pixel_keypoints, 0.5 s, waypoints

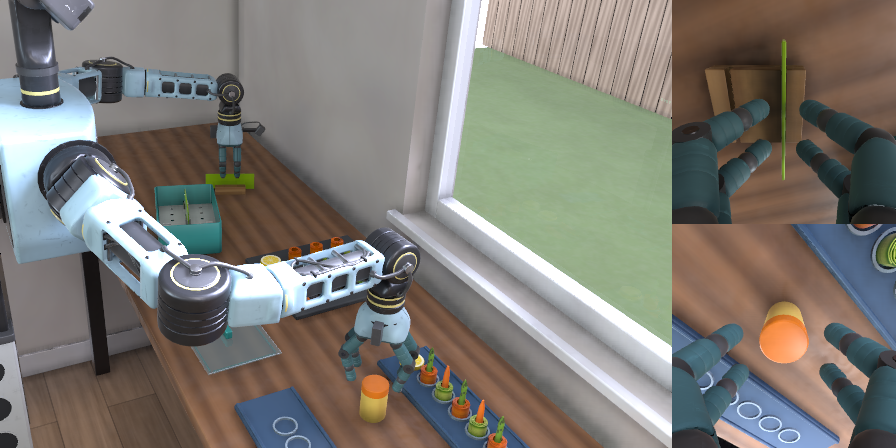R 67 241 1193, -7 88 47, 96 19 -21, 60, tips 19 -38 131, 19 38 131, -19 38 131, -19 -38 131. L -281 -143 1937, -6 89 46, 14 47 -87, 22, tips 18 19 131, 19 -19 131, -19 -18 131, -19 18 131. Base. Camera 856, 6 -88 -47

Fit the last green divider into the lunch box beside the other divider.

R547628500515709500565727500t500501500i500500500m500500500r500500500 L393362503394429506394423500t500493500i500507500m500509500r500492500 B500500500
